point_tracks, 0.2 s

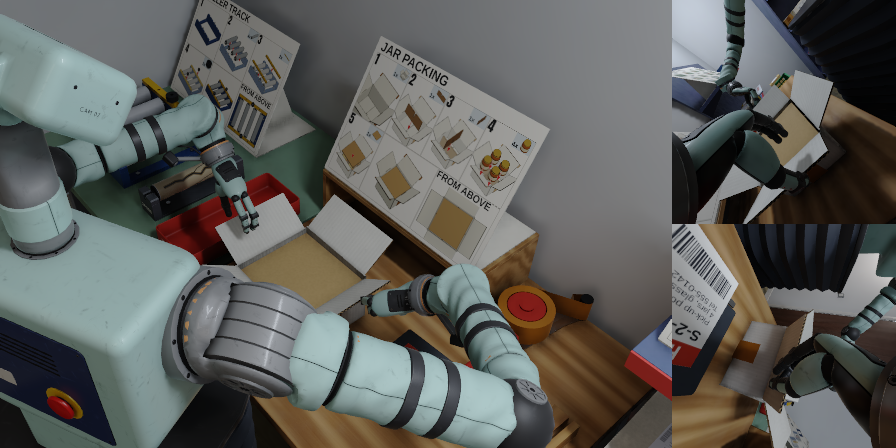R 78 136 1230, -11 5 99, -99 11 -12, 3, tips 13 31 105, 17 48 105, 4 46 105. L -186 -9 1355, 9 80 59, -63 -41 65, 56, tips 13 -5 104, 18 -73 105, 4 -74 105. Base. Camera 1084, 0 -74 -68
0: (393.7, 306.6, 1.111)
1: (386.8, 301.0, 1.232)
2: (373.6, 302.6, 1.229)
3: (0.013, 0.031, 0.105)
4: (0.017, 0.048, 0.105)
5: (0.004, 0.046, 0.105)
10: (225.9, 165.1, 1.284)
11: (226.6, 210.5, 1.380)
12: (248.3, 226.8, 1.330)
13: (0.013, -0.005, 0.104)
14: (0.018, -0.073, 0.105)
15: (0.004, -0.074, 0.105)
base: (0.000, 0.000, 0.000)

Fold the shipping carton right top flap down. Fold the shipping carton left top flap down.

0: (380.0, 289.7, 1.123)
1: (374.7, 285.9, 1.244)
2: (361.2, 287.5, 1.241)
4: (0.017, 0.048, 0.106)
5: (0.004, 0.048, 0.105)
10: (231.7, 174.9, 1.284)
11: (232.0, 219.5, 1.381)
12: (253.9, 236.2, 1.331)
15: (0.003, -0.074, 0.105)
